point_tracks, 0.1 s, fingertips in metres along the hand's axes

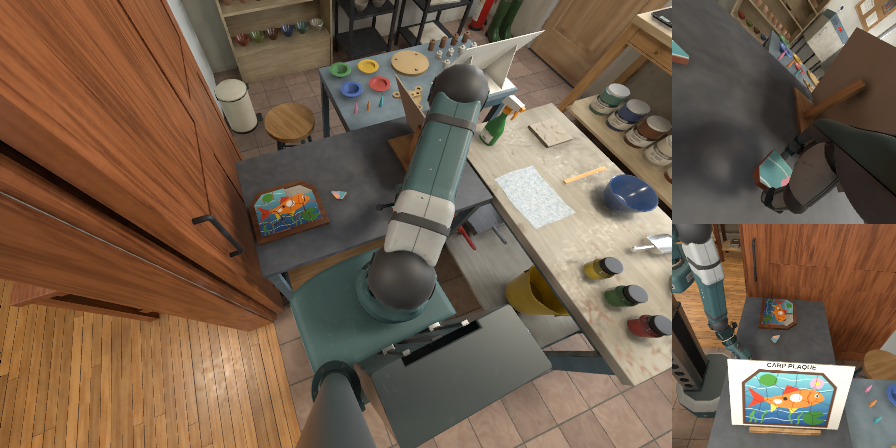R 248 -78 1027, 14 45 88, 16 -89 43, 28, tips 15 16 124, 15 74 125, 7 44 68. Base. Camera 937, 0 -43 -90
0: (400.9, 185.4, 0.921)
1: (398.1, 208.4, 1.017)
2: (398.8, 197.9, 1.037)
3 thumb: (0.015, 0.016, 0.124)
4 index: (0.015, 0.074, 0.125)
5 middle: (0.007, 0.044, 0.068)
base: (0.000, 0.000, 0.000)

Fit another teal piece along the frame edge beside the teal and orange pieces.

0: (388.2, 181.6, 0.917)
1: (386.6, 203.6, 1.015)
2: (386.4, 196.4, 1.030)
3 thumb: (0.016, 0.020, 0.124)
4 index: (0.016, 0.070, 0.125)
5 middle: (0.007, 0.044, 0.069)
